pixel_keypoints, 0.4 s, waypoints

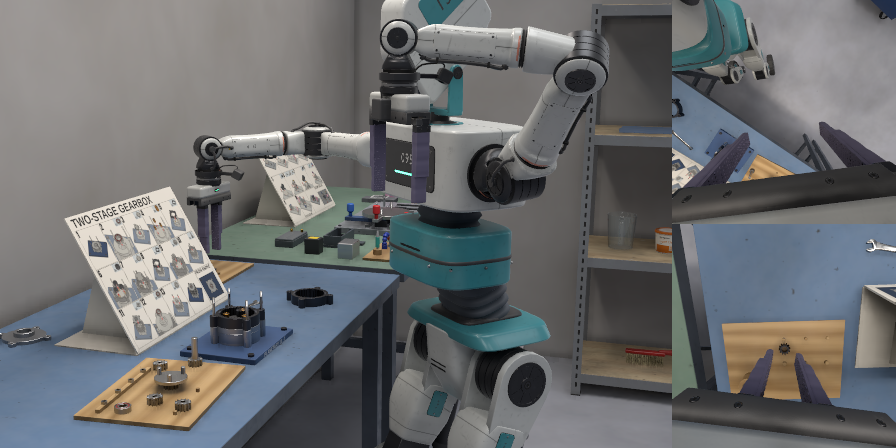R -326 59 2326, 0 98 20, -47 17 -86, 40. L 107 -59 1551, 0 98 20, 44 18 -88, 128. Base. Camera 1450, 0 -98 -20

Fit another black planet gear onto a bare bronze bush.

R374493504381556504368564504 L561344500 B500500500
